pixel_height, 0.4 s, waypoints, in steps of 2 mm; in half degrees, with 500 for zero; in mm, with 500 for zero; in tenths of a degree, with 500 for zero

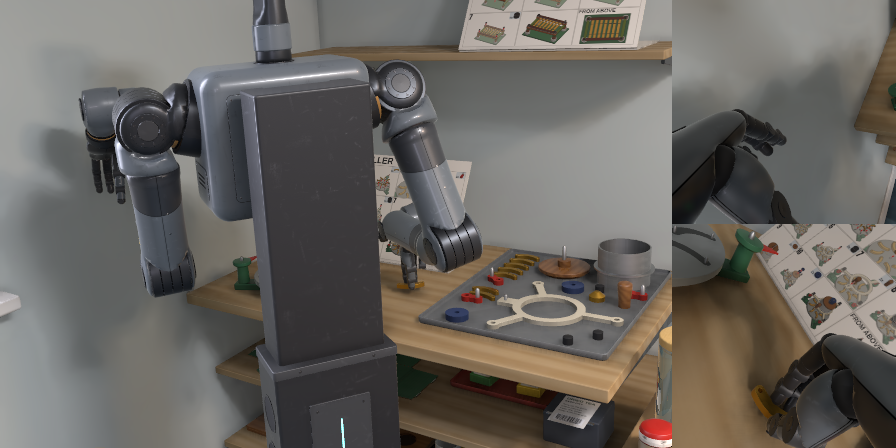R 136 699 1819, -1 100 1, -2 -1 100, 9, tips 16 32 124, 24 56 125, 6 57 125, -13 40 60. L -488 383 1628, 0 100 0, 35 0 -94, 96, tips 17 13 122, 29 -106 123, 6 -107 125, -18 -107 121. Base. Camera 1530, -2 29 96, 100 7 0

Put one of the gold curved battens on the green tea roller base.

R403273424500499500491t501513497i499493497m500494497r500501498 L117191573 B500500500
